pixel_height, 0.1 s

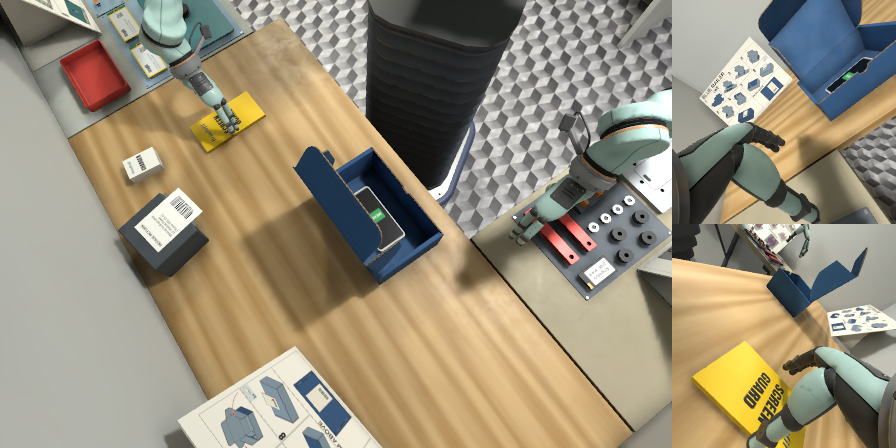R -295 805 537, 1 100 -1, 60 -2 -80, 81, tips 12 -11 103, 17 85 105, 3 89 106. L 306 709 245, -1 100 0, 69 0 72, 80, tips 13 7 104, 18 -86 105, 4 -86 105. Base. Camera 841, -5 95 32, 100 5 0

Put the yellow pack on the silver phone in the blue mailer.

R224117021500500500500t500501501i500503499m500500500 L531217132500500500501t500501500i500500500m500500500 B500500500
